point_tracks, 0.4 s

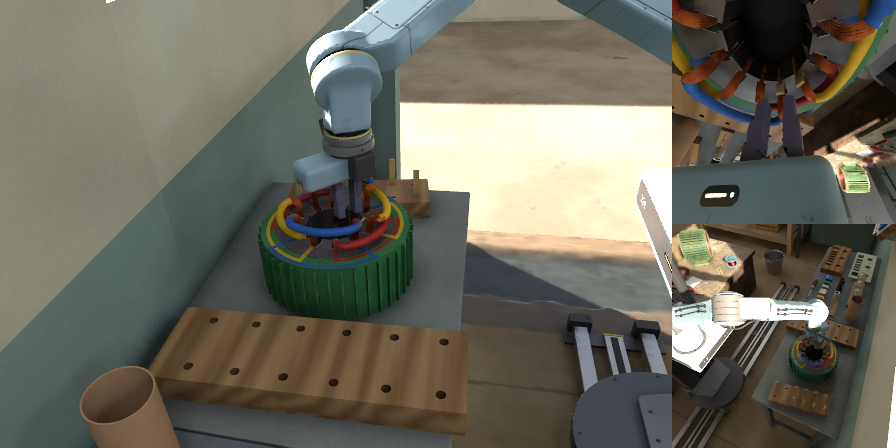R 23 -28 786, 7 83 55, 86 -33 39, 15. Base. Camera 561, -8 -83 -55
0: (346.2, 126.0, 0.720)
1: (340.4, 207.3, 0.779)
2: (361.1, 199.5, 0.793)
base: (0.000, 0.000, 0.000)

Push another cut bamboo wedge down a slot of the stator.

0: (333.8, 93.1, 0.776)
1: (326.4, 170.9, 0.837)
2: (351.9, 165.2, 0.847)
